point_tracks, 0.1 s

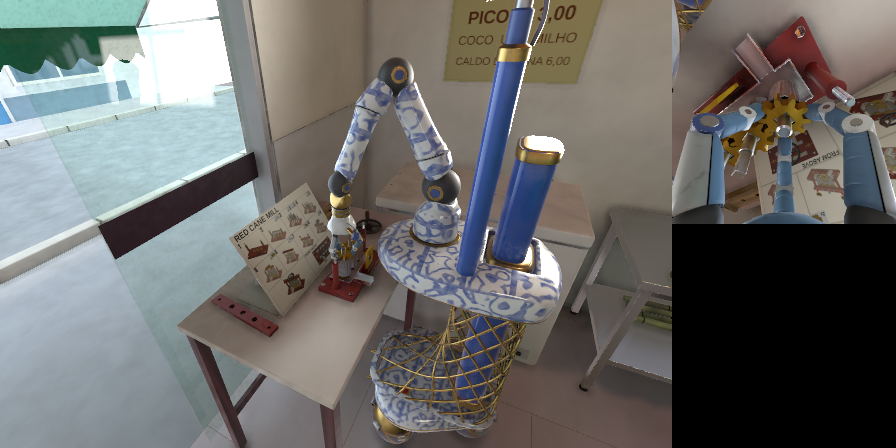R 23 93 1077, 4 84 53, -100 0 7, 46, tips 0 -33 146, 29 18 146, -22 13 146. Base. Camera 772, -4 -85 -53
0: (340.7, 220.3, 1.012)
1: (351.4, 250.4, 1.074)
2: (332.0, 250.3, 1.079)
3: (0.000, -0.033, 0.146)
4: (0.029, 0.018, 0.146)
5: (-0.022, 0.013, 0.146)
base: (0.000, 0.000, 0.000)

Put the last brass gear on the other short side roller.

0: (340.0, 214.3, 1.000)
1: (351.4, 245.0, 1.062)
2: (330.7, 245.0, 1.066)
3: (0.000, -0.035, 0.146)
4: (0.031, 0.019, 0.146)
5: (-0.024, 0.014, 0.146)
